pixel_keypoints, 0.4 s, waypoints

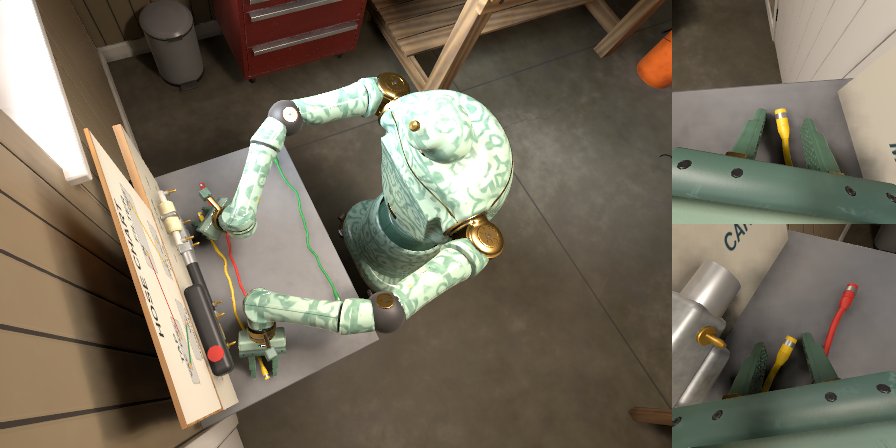R -386 -19 1162, -70 -5 71, 44 -82 38, 42. L -183 376 1039, -3 90 44, -98 5 -17, 42. Base. Camera 1134, 13 -36 -93

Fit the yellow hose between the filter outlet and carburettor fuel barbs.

R386491500363493507367484494 L426663502418719502439715501 B500500500
